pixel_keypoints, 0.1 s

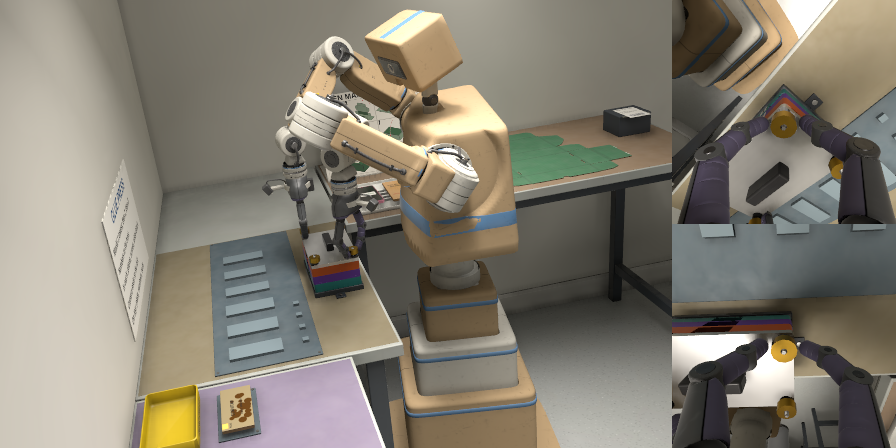R -81 14 1820, 13 91 39, -10 -38 92, 30, tips 0 -24 146, 0 23 146. L 39 59 1678, 13 91 39, -57 39 -72, 30, tips 0 23 145, 0 -23 146. Base. Camera 810, -12 -91 -39

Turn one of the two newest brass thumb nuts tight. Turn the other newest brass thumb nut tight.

R461441500472510504463503497t500500500i500500500 L509466500514542499516530501t500499500i500500500 B500500500
